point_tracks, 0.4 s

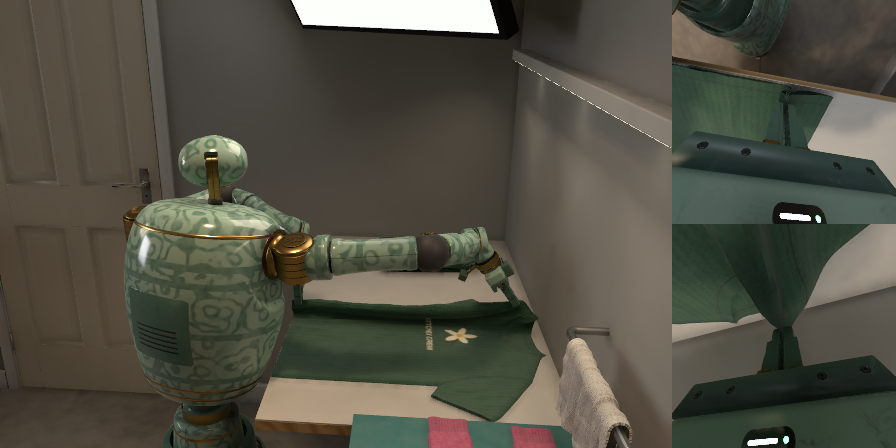R 497 215 1768, 58 80 18, 16 -33 93, 4. L -110 224 1874, 4 97 24, 18 -25 95, 5. Base. Camera 1708, -1 -94 -33
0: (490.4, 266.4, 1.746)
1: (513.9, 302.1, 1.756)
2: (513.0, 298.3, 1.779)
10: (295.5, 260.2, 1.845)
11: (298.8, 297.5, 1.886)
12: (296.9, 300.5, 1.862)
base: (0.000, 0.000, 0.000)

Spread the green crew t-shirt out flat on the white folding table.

0: (490.8, 261.4, 1.708)
1: (515.5, 297.5, 1.718)
2: (514.9, 294.3, 1.736)
10: (293.4, 257.1, 1.830)
11: (297.0, 295.9, 1.863)
12: (295.1, 298.1, 1.843)
